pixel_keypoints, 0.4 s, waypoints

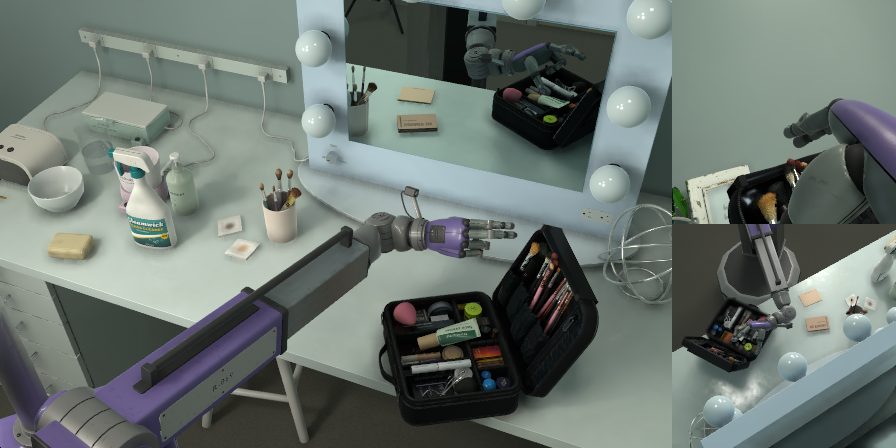R 313 12 1529, 98 5 20, 20 0 -98, 93, tips 15 -10 122, 23 103 119, 7 105 123, -9 31 79, -19 33 70. Camera 1290, -4 -74 -67

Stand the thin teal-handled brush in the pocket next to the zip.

R580500504626501503647504517t500514500i500488503m500484500r500500500l500500500
